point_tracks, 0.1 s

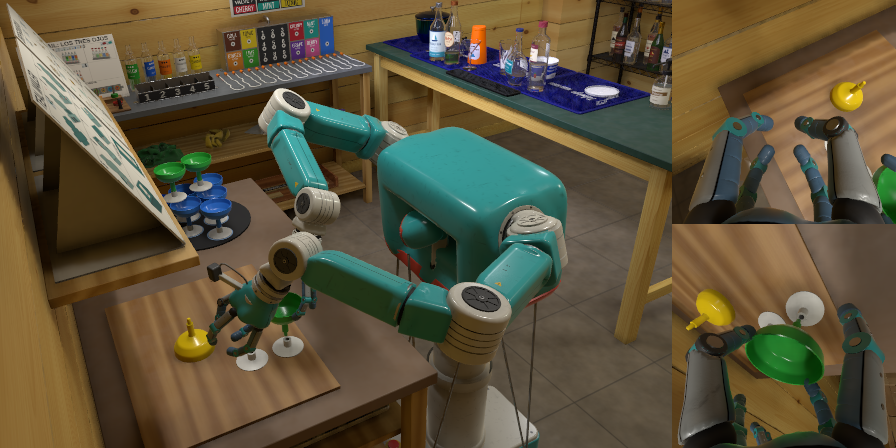R -105 163 1241, -32 93 20, 61 37 -70, 77, tips 0 -47 123, 76 0 121, 0 43 123, -78 0 121. L -191 196 1063, -60 68 42, -54 -73 42, 36, tips 0 25 123, 25 0 123, 0 -25 123, -25 0 123. Base. Camera 871, -5 -87 -49
0: (301.5, 249.1, 1.216)
1: (270.2, 292.9, 1.275)
2: (296.7, 314.8, 1.207)
3: (0.000, -0.047, 0.123)
4: (0.076, 0.000, 0.121)
5: (0.000, 0.043, 0.123)
6: (-0.078, 0.000, 0.121)
10: (262.6, 292.3, 1.013)
11: (217.1, 323.6, 1.075)
12: (232.1, 349.6, 1.052)
13: (0.000, 0.025, 0.123)
14: (0.025, 0.000, 0.123)
15: (0.000, -0.025, 0.123)
16: (-0.025, 0.000, 0.123)
base: (0.000, 0.000, 0.000)

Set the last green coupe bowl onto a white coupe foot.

0: (302.4, 253.5, 1.222)
1: (273.2, 298.5, 1.275)
2: (295.5, 317.2, 1.217)
3: (0.000, -0.037, 0.122)
4: (0.076, 0.000, 0.122)
5: (0.000, 0.028, 0.121)
6: (-0.079, 0.000, 0.121)
10: (262.7, 292.4, 1.013)
11: (217.2, 323.7, 1.075)
12: (232.2, 349.7, 1.051)
13: (0.000, 0.024, 0.123)
15: (0.000, -0.024, 0.123)
16: (-0.024, 0.000, 0.123)
